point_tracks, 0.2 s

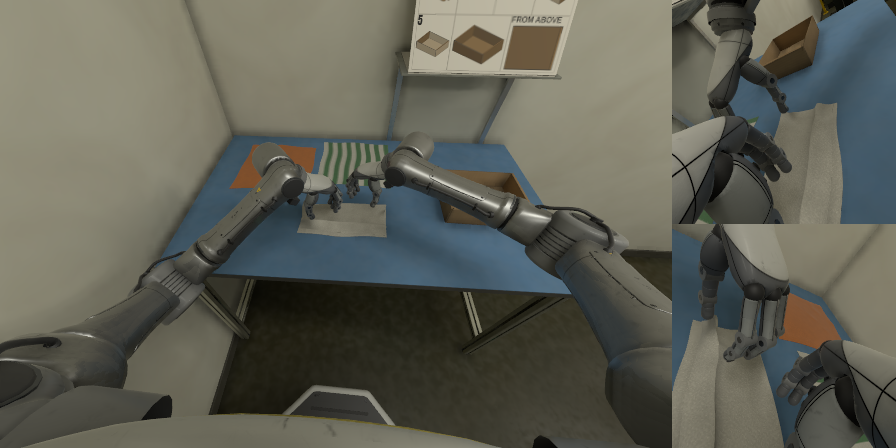R 83 -79 775, -3 65 76, -78 -49 39, 56, tips 13 15 134, 25 86 135, 7 87 135, -11 87 131. L -37 -37 739, 1 63 77, -87 39 -30, 56, tips 13 -15 134, 25 -87 135, 6 -87 135, -11 -87 132. Base. Head 5 50. Camera 1415, 0 -64 -77
0: (366.4, 165.7, 0.684)
1: (371.6, 203.1, 0.760)
2: (351.7, 192.2, 0.789)
3: (0.013, 0.015, 0.134)
4: (0.025, 0.086, 0.135)
5: (0.007, 0.087, 0.135)
6: (-0.011, 0.087, 0.131)
10: (320.3, 179.7, 0.646)
11: (311.2, 215.4, 0.727)
12: (333.7, 206.0, 0.750)
13: (0.013, -0.015, 0.134)
14: (0.025, -0.087, 0.135)
15: (0.006, -0.087, 0.135)
16: (-0.011, -0.087, 0.132)
base: (0.000, 0.000, 0.000)
head: (0.086, 0.871)

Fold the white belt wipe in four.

0: (360.5, 165.5, 0.693)
1: (367.3, 201.5, 0.771)
2: (345.9, 192.8, 0.795)
3: (0.013, 0.014, 0.133)
5: (0.006, 0.086, 0.135)
10: (325.3, 181.6, 0.649)
11: (315.4, 215.8, 0.734)
12: (339.2, 208.8, 0.749)
